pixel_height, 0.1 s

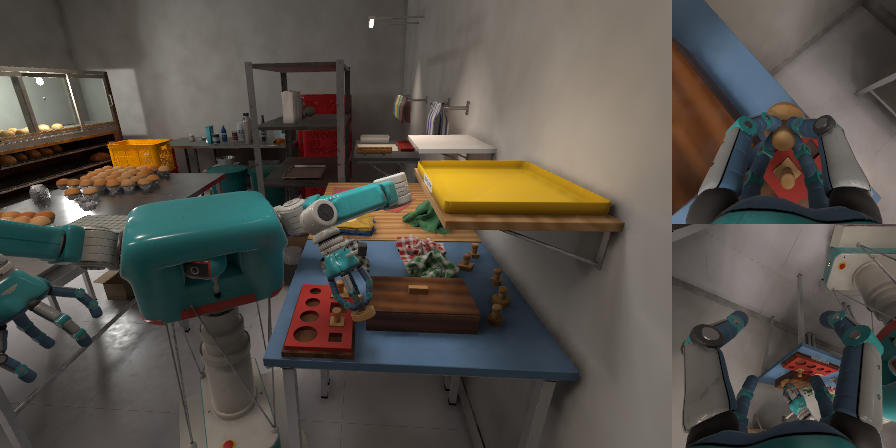R -425 357 421, 40 91 11, 29 -24 92, 100, tips 0 -57 123, 56 0 123, 0 56 123, -56 0 123. L 45 452 642, 42 81 -41, -10 -41 -91, 13, tips 0 13 122, 13 0 122, 0 -13 123, -13 0 122. Base. Camera 567, -1 38 93, 100 2 0

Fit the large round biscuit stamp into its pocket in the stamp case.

R063340210500500500501t500500500i500500500m500500500r500500500 L338302115506503506487t500490494i484499492m499519488r518499490 B500500500
